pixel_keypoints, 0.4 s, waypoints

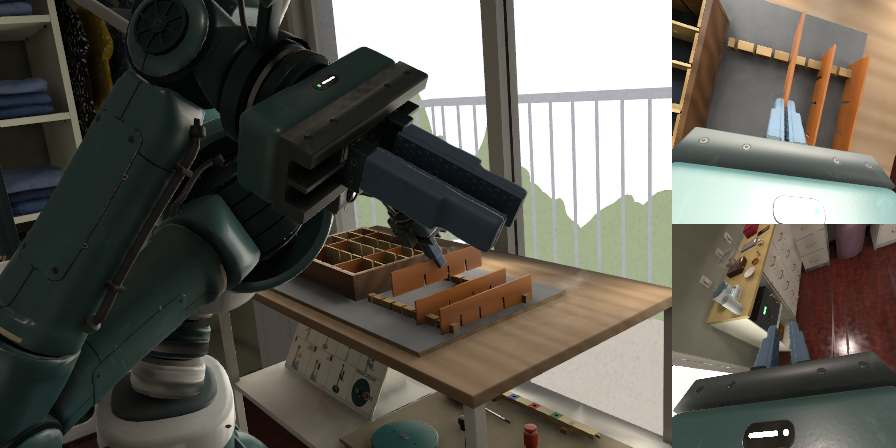R 76 -7 321, 80 49 -36, -59 49 -64, 15. L 206 73 1290, 51 73 45, 56 12 -82, 2. Base. Camera 479, -11 -97 -23

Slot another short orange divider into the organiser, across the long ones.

R465329500 L553443533582509534577507529 B500500500
